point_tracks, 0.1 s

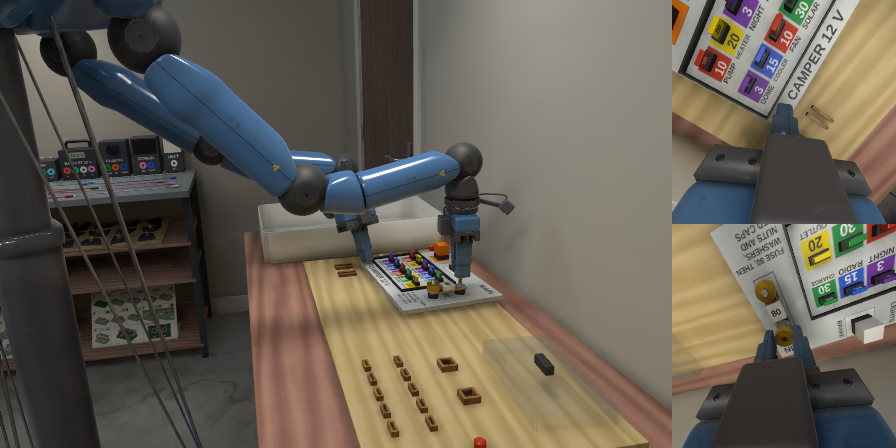R 258 92 1119, 5 96 28, -5 -28 96, 26. L 75 80 1325, 26 97 -3, -82 20 -54, 0. Base. Camera 497, -4 -96 -28
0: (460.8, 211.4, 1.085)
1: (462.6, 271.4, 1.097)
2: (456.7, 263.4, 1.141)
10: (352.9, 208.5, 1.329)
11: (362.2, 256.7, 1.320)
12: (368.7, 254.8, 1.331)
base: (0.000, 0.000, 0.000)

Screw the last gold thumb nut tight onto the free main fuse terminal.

0: (462.0, 213.4, 1.088)
1: (462.1, 270.9, 1.112)
2: (459.5, 267.4, 1.131)
10: (352.9, 212.6, 1.332)
11: (362.1, 260.8, 1.322)
12: (368.6, 258.9, 1.333)
